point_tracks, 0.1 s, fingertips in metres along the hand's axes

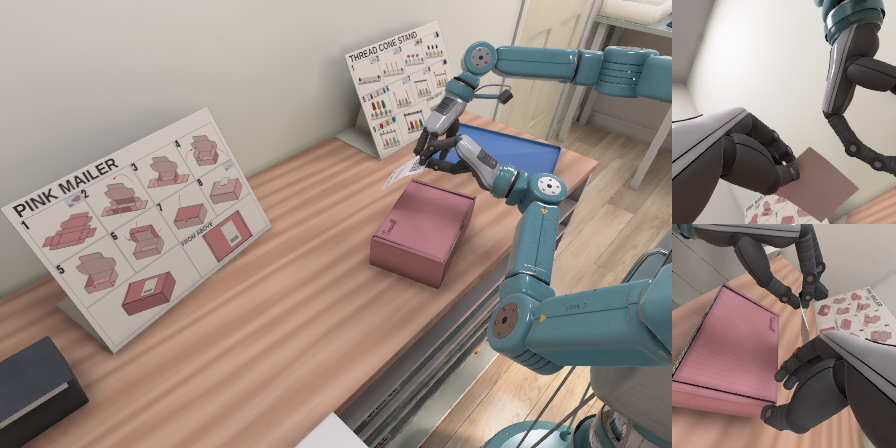R 225 -149 1014, 0 76 65, -79 39 -46, 32, tips 15 23 125, 21 70 125, 4 70 125. L 184 -126 898, -78 8 62, 41 81 42, 0, tips 16 -42 123, 21 -52 124, 4 -52 124. Base. Camera 698, 0 -76 -65
0: (443.1, 108.4, 0.935)
1: (442.3, 153.6, 1.025)
2: (426.5, 161.0, 1.002)
3 thumb: (0.015, 0.023, 0.125)
4 index: (0.021, 0.070, 0.125)
5 middle: (0.004, 0.070, 0.125)
10: (486.0, 149.4, 0.824)
11: (428.3, 164.6, 0.902)
12: (425.1, 155.9, 0.894)
13 thumb: (0.016, -0.042, 0.123)
14 index: (0.021, -0.052, 0.124)
15 middle: (0.004, -0.052, 0.124)
base: (0.000, 0.000, 0.000)

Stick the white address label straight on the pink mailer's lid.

0: (441.6, 108.9, 0.935)
1: (441.1, 154.0, 1.025)
2: (425.4, 161.5, 1.002)
3 thumb: (0.015, 0.024, 0.125)
4 index: (0.021, 0.069, 0.125)
10: (484.4, 149.7, 0.824)
11: (426.9, 165.0, 0.902)
12: (423.7, 156.3, 0.894)
13 thumb: (0.021, -0.065, 0.113)
14 index: (0.020, -0.038, 0.118)
15 middle: (0.005, -0.044, 0.119)
base: (-0.010, -0.015, 0.001)
